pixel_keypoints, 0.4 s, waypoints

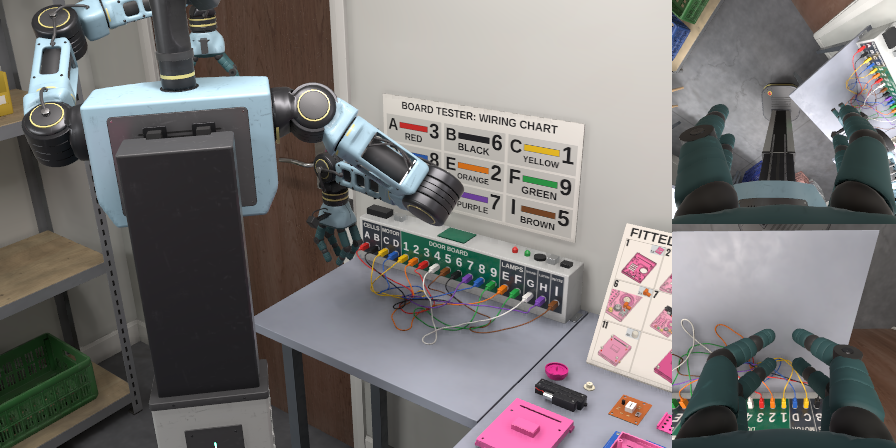R 7 72 1762, 5 91 40, -76 -22 61, 17, tips 19 -17 131, 19 16 131, -19 17 131, -19 -17 131. L -283 -303 1727, 5 91 40, 99 -9 8, 112, tips 19 66 131, 19 -66 131, -19 -66 131, -19 66 131. Base. Camera 936, -5 -91 -40

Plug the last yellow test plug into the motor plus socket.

done
